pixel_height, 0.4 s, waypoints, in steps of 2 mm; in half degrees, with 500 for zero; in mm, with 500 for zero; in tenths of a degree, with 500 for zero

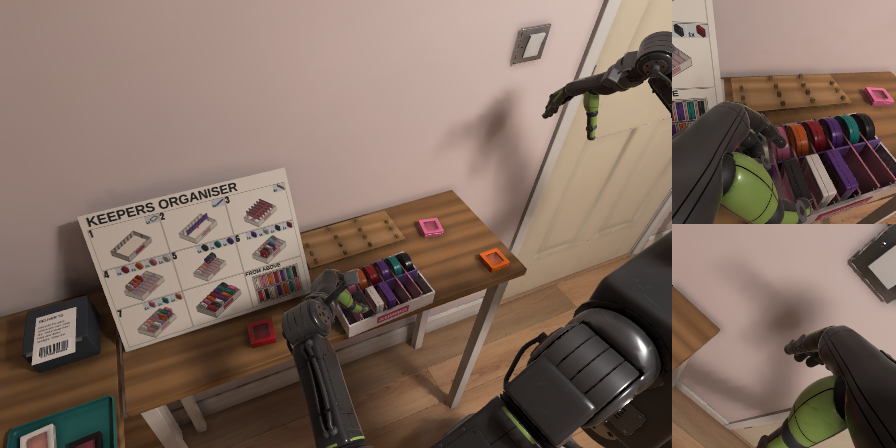R 540 543 909, 0 100 0, -54 0 84, 96, tips 15 -12 123, 21 106 124, 4 106 125, -13 107 122, -28 104 102. L 36 749 574, 63 72 30, 41 2 -91, 38, tips 15 -10 124, 15 -83 126, 7 -43 72, -10 -40 63, -22 -39 57. Base. Camera 1621, 0 69 73, 100 1 0

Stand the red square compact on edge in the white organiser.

R568123539 L337299434517530536502t500502500i500498500m500500502r500500502l500500503 B500500500
